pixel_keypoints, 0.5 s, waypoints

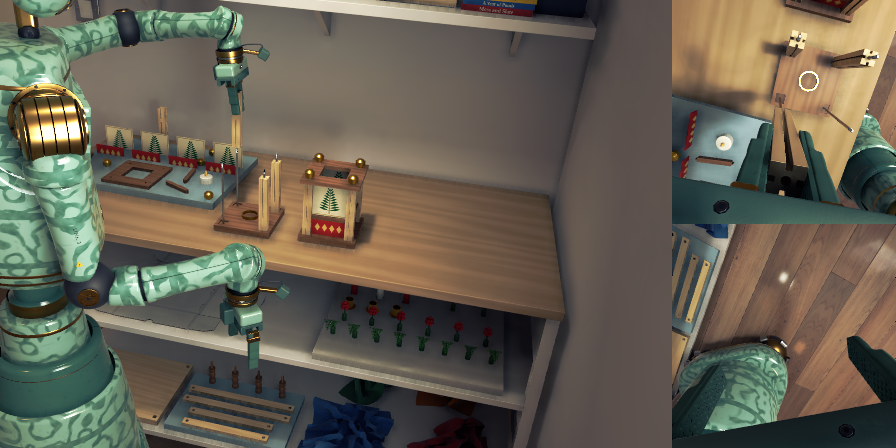R -200 262 1415, -6 88 47, 46 44 -77, 110. L -253 -298 1701, 8 89 45, -20 45 -87, 22. Base. Camera 1625, 6 -88 -47

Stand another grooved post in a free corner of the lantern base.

R406611500 L396326534401393539403390528 B500500500
